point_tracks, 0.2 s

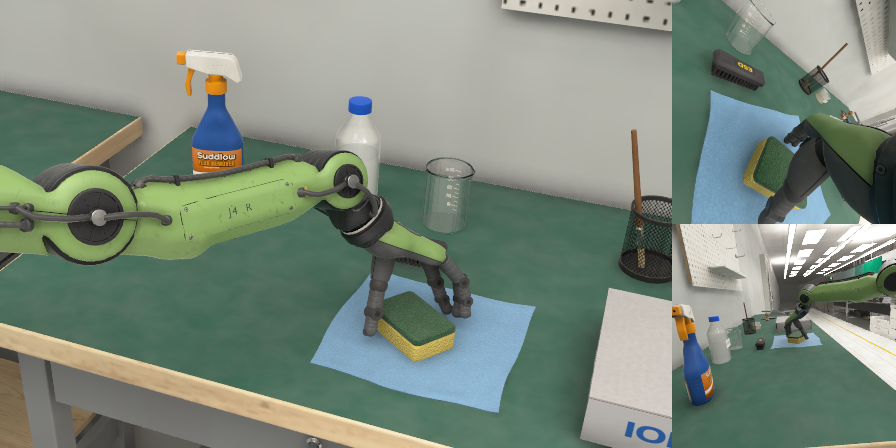R 95 114 1124, 8 96 27, 89 -19 41, 96, tips 15 -12 123, 21 102 125, 4 107 125, -13 107 121. Camera 674, 4 -87 -49
0: (405.6, 222.2, 1.092)
1: (370.3, 325.6, 1.101)
2: (450.2, 304.3, 1.148)
3: (0.015, -0.012, 0.123)
4: (0.021, 0.102, 0.125)
5: (0.004, 0.107, 0.125)
6: (-0.013, 0.107, 0.121)

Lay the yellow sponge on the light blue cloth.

0: (405.9, 221.0, 1.091)
1: (370.6, 324.5, 1.100)
2: (450.5, 303.2, 1.147)
4: (0.021, 0.106, 0.124)
5: (0.004, 0.107, 0.126)
6: (-0.012, 0.108, 0.121)
